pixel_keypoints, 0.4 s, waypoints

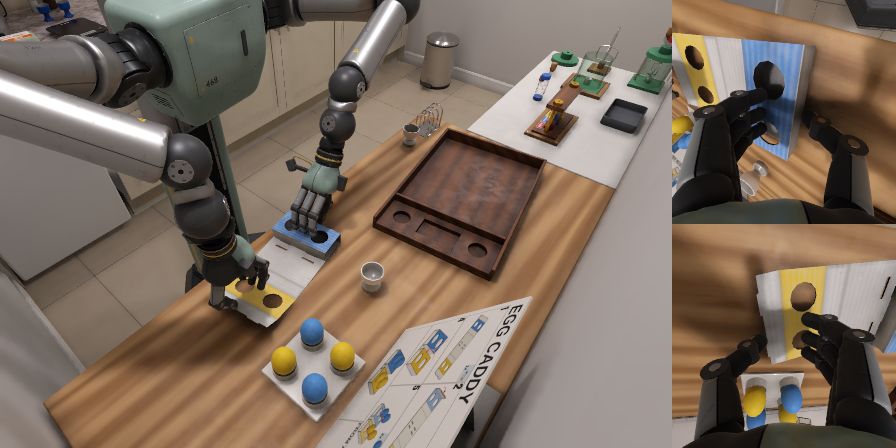R -179 127 754, 6 62 79, 50 -70 51, 39, tips 0 -29 145, 23 28 147, 0 28 146, -23 28 146. L -56 0 917, -25 90 35, 44 -21 87, 40, tips 0 30 145, 23 -28 146, 0 -28 146, -23 -28 146. Base. Camera 1579, 0 -69 -72

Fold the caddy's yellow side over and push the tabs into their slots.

R378565481394625498413582491t500500500i500500500m500500501r500500501 L488428504480497502470505509t500500500i500503501m500502500r500500500 B500500500
